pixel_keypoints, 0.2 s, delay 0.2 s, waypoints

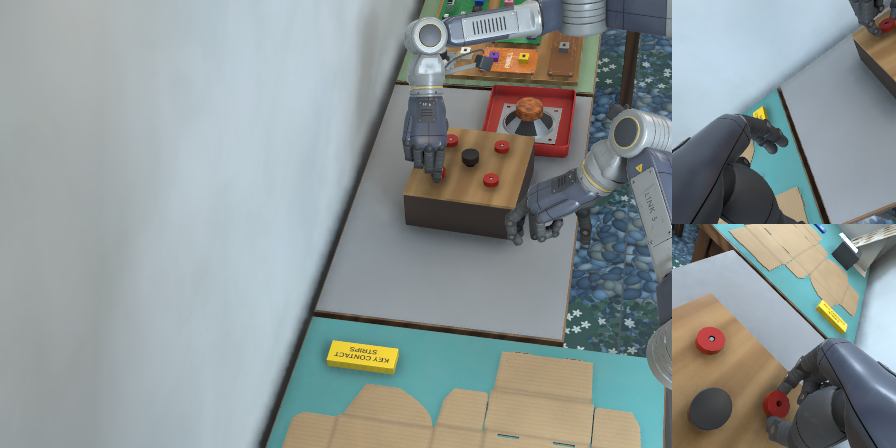R 181 -97 1845, 10 73 68, -9 69 -72, 11, tips 14 28 124, 16 66 125, 6 43 72, -10 40 64, -22 39 57. L 327 18 1560, 10 73 67, 98 4 -20, 84, tips 15 3 125, 24 -96 125, 7 -96 125, -10 -40 66, -21 -39 59. Base. Camera 1288, -10 -73 -67

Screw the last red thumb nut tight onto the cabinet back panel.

R597337500602413497598422502t503509498i501492498m500500497r500500497l501501498 L716426500750518500678514500t500500500i500500500m500500500r500500500l500500500 B500500500
